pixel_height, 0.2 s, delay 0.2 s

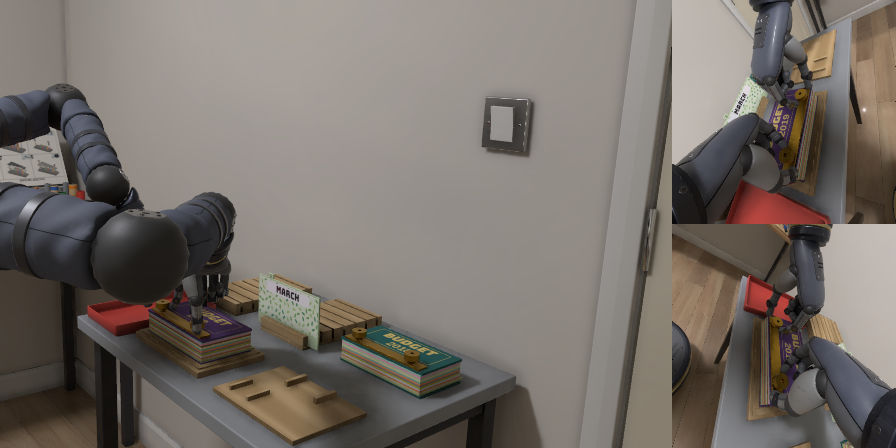R -211 404 1081, 1 100 0, -24 0 97, 18, tips 16 24 124, 16 70 125, 6 43 72, -10 39 63, -22 39 58. L -291 405 1172, -1 100 0, -98 -1 17, 18, tips 15 -23 124, 15 -70 125, 7 -44 71, -10 -41 63, -22 -39 58. Base. Camera 482, 1 21 98, 100 -4 0

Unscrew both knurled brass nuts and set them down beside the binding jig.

R195320077500556500501t500500500i499500500m500500502r500500502l501500501 L161300077499556500501t500500500i500499500m500500503r500501502l500500502 B500500500
